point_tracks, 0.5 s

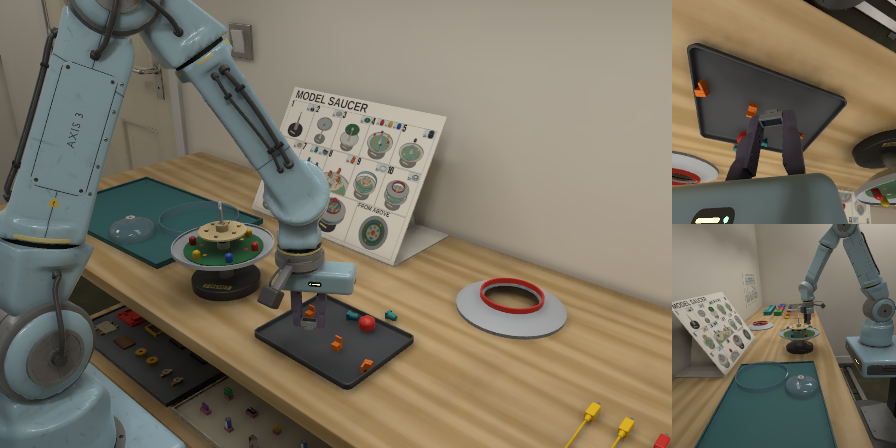R -50 136 896, 1 91 41, -99 -6 14, 23. Base. Camera 552, 0 -91 -41
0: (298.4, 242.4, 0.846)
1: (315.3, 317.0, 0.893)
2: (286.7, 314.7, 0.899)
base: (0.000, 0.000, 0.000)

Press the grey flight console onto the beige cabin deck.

0: (250.5, 189.7, 0.905)
1: (260.9, 262.2, 0.952)
2: (248.6, 261.2, 0.955)
